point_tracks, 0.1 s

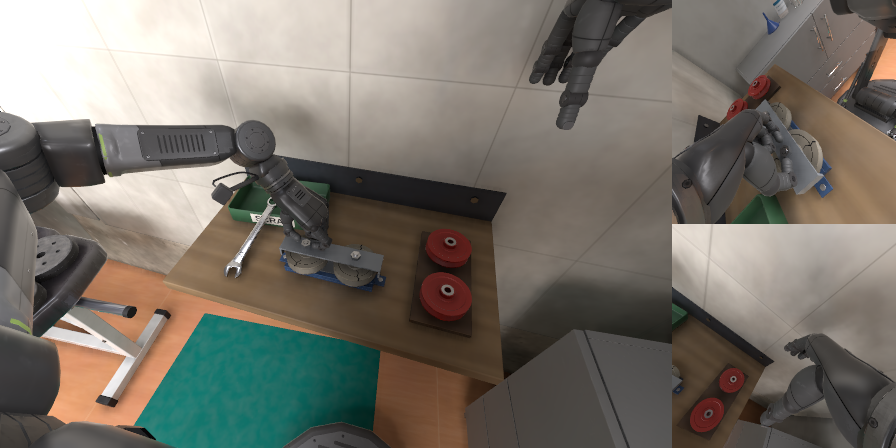R 252 -151 338, 2 68 73, 24 -71 66, 96, tips 15 -12 123, 21 106 124, 4 106 125, -13 107 122, -28 104 102. L -59 42 600, 2 68 73, -88 -33 33, 15, tips 17 -26 107, 17 -68 108, 7 -43 75, -10 -40 66, -22 -39 60. Base. Head 14 46. Camera 1413, -2 -68 -73
0: (626.1, -49.0, 0.250)
1: (566.3, 116.0, 0.300)
2: (541.4, 73.2, 0.376)
3: (0.015, -0.012, 0.123)
4: (0.021, 0.106, 0.124)
5: (0.004, 0.106, 0.125)
6: (-0.013, 0.107, 0.122)
7: (-0.028, 0.104, 0.102)
10: (300.3, 200.1, 0.512)
11: (299.2, 240.4, 0.606)
12: (313.7, 246.5, 0.594)
13: (0.017, -0.026, 0.107)
14: (0.017, -0.068, 0.108)
15: (0.007, -0.043, 0.075)
16: (-0.010, -0.040, 0.066)
17: (-0.022, -0.039, 0.060)
base: (0.000, 0.000, 0.000)
head: (0.245, 0.802)

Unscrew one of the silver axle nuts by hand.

0: (626.1, -49.5, 0.251)
1: (566.4, 115.6, 0.300)
2: (541.5, 72.9, 0.377)
10: (300.8, 200.8, 0.511)
11: (302.9, 238.4, 0.609)
12: (310.6, 249.8, 0.588)
13: (0.017, -0.025, 0.107)
17: (-0.021, -0.039, 0.060)
